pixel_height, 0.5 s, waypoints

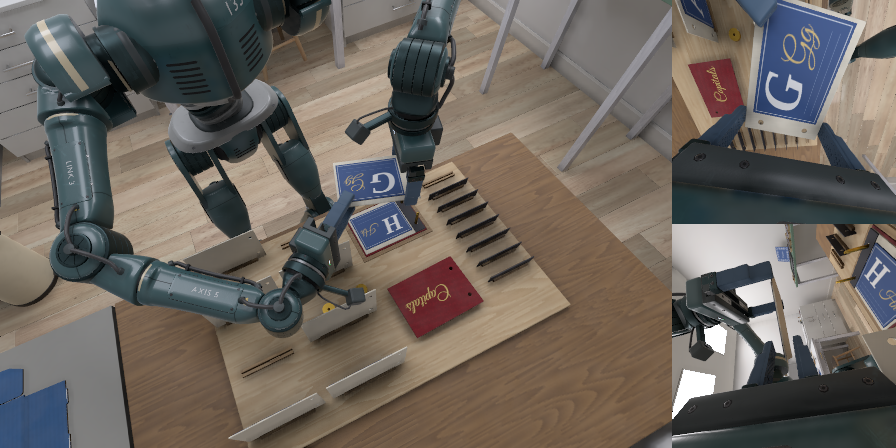R -22 512 331, 47 1 88, 0 100 0, 26. L 79 506 388, 0 100 -1, -11 1 99, 99. Base. Camera 700, -7 86 50, 100 8 0

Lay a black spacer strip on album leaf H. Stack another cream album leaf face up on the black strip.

R332238191462495490500 L403172191500493500495 B500500500
